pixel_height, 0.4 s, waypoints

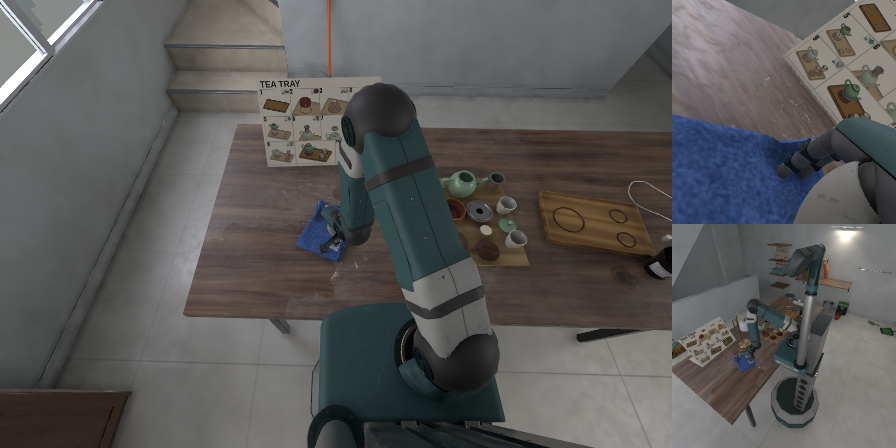R -18 822 458, -4 100 8, -39 -9 92, 94, tips 18 -9 122, 21 92 127, 3 108 126. Base. Head 0 60. Camera 848, 0 87 50, 100 0 0

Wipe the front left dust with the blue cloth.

R351223021496519498499t498501500i499501500m501499500 B500500500 E503499
